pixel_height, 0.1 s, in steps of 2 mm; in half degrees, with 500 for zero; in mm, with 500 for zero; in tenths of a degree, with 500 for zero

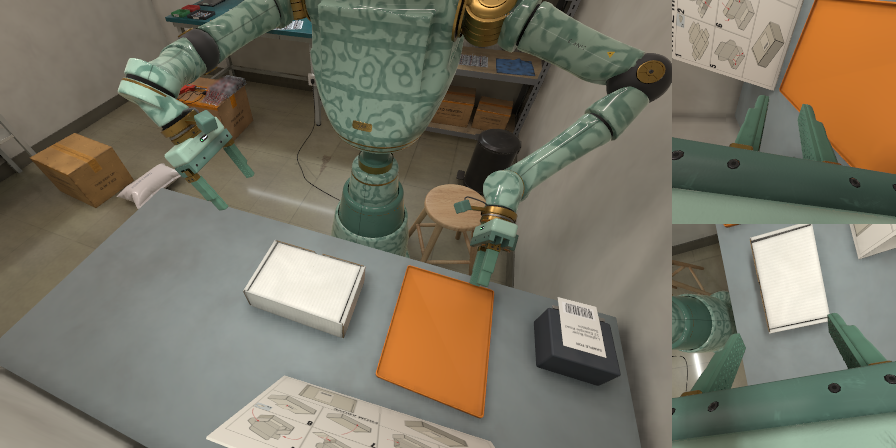R -210 418 464, 44 88 -16, -35 0 -94, 88. L 282 582 346, -36 50 -79, 5 86 51, 33. Base. Camera 1534, -2 75 66, 100 3 0

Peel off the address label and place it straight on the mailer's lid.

R233186558 L510279476485498501500 B500500500
